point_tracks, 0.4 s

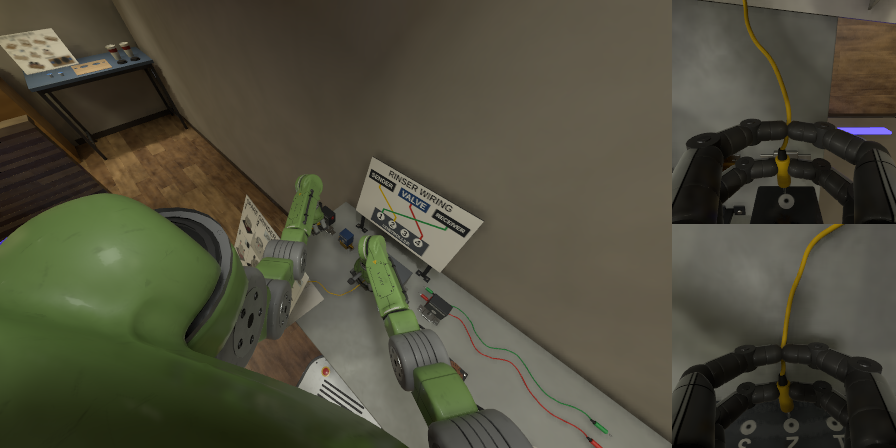R 110 226 882, 0 60 80, -67 -59 44, 0, tips 19 -8 131, 18 6 132, -18 11 129, -18 -11 129. L -96 22 974, -1 61 79, -67 -59 45, 0, tips 18 9 131, 18 -4 130, -18 -11 129, -18 11 129. Base. Camera 874, 0 -60 -80
0: (366.5, 266.7, 0.786)
1: (364.8, 282.1, 0.878)
2: (361.1, 278.5, 0.886)
3: (0.019, -0.008, 0.131)
4: (0.018, 0.006, 0.132)
5: (-0.018, 0.011, 0.129)
6: (-0.018, -0.011, 0.129)
10: (310.9, 210.0, 0.879)
11: (311.6, 226.8, 0.978)
12: (314.5, 229.6, 0.969)
13: (0.018, 0.009, 0.131)
14: (0.018, -0.004, 0.130)
15: (-0.018, -0.011, 0.129)
16: (-0.018, 0.011, 0.129)
base: (0.000, 0.000, 0.000)

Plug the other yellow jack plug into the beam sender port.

0: (366.6, 266.4, 0.787)
1: (364.9, 281.9, 0.879)
2: (361.2, 278.2, 0.888)
3: (0.019, 0.008, 0.119)
4: (0.018, -0.019, 0.112)
5: (-0.018, -0.011, 0.115)
6: (-0.018, 0.010, 0.115)
10: (311.2, 209.8, 0.881)
11: (311.8, 226.6, 0.981)
12: (314.7, 229.3, 0.972)
13: (0.018, -0.007, 0.119)
14: (0.018, 0.017, 0.113)
15: (-0.018, 0.010, 0.115)
16: (-0.018, -0.010, 0.115)
